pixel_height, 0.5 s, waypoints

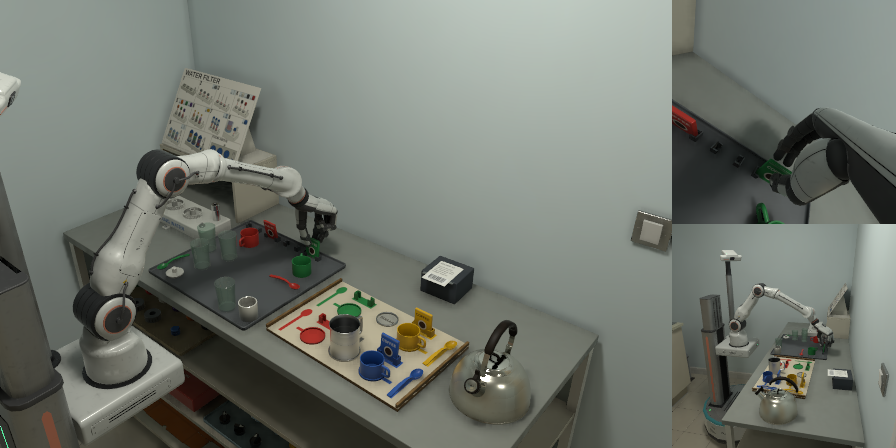R -82 1039 1796, -1 100 0, 67 0 75, 22, tips 22 45 177, 34 88 178, 9 88 178, -14 57 94, -30 56 85. Base. Camera 1113, 0 48 88, 100 1 0

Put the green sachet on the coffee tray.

R312240064500501500499t500502500i500498500m500500500r500500500l501500500 B500500500
